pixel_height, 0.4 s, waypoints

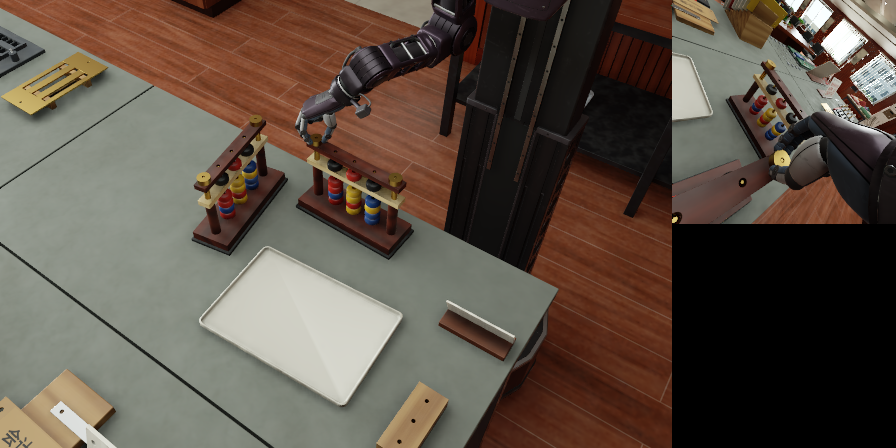R -49 867 1003, -6 100 0, -100 -6 5, 18, tips 12 24 104, 20 52 105, 5 57 105, -8 36 47, -18 35 43. Base. Camera 1061, -1 75 66, 100 1 0

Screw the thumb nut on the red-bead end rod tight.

R315137195500490499485t507521492i498491497m500487495r500500500l500500500 B500500500
